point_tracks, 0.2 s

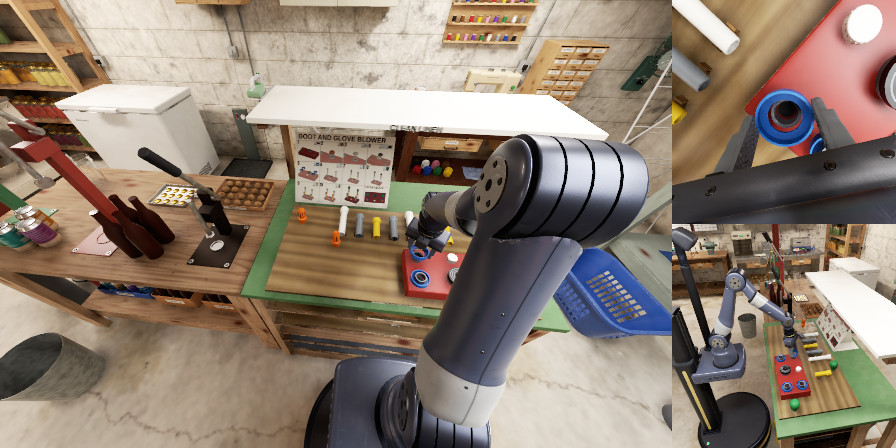R 273 84 733, 10 57 82, 80 44 -40, 57. Base. Camera 703, 0 -68 -73
0: (428.3, 228.7, 0.634)
1: (408.4, 243.2, 0.748)
2: (430.9, 254.8, 0.717)
base: (0.000, 0.000, 0.000)

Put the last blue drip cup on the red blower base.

0: (427.5, 229.4, 0.637)
1: (409.2, 244.6, 0.748)
2: (428.7, 254.7, 0.721)
